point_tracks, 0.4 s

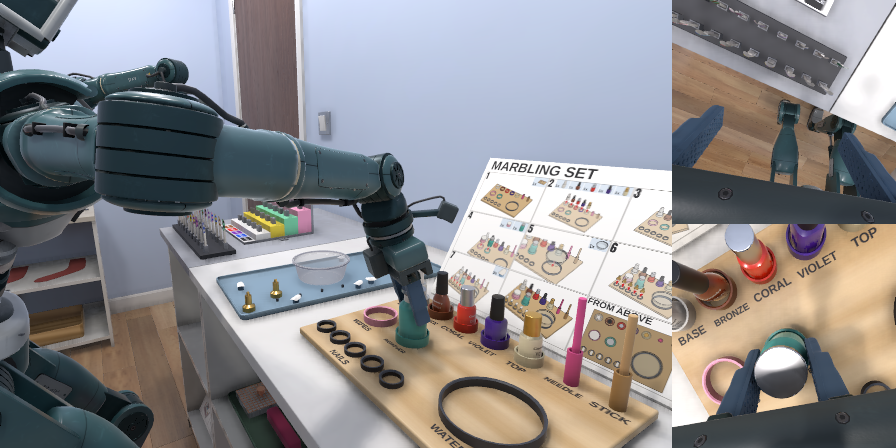R 116 127 613, 31 90 31, 27 23 -94, 40. L -409 -180 1081, 2 97 23, 67 16 -72, 110. Base. Camera 335, -1 -97 -23
0: (391.5, 236.3, 0.577)
1: (404.1, 299.7, 0.642)
2: (422.0, 316.7, 0.585)
10: (175.1, 107.6, 1.053)
11: (190.2, 155.9, 1.034)
12: (170.6, 153.8, 1.128)
base: (0.000, 0.000, 0.000)

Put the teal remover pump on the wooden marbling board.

0: (391.6, 237.9, 0.577)
1: (400.6, 297.4, 0.656)
2: (426.9, 322.5, 0.573)
10: (175.1, 107.6, 1.053)
11: (190.2, 155.9, 1.034)
12: (170.5, 153.7, 1.128)
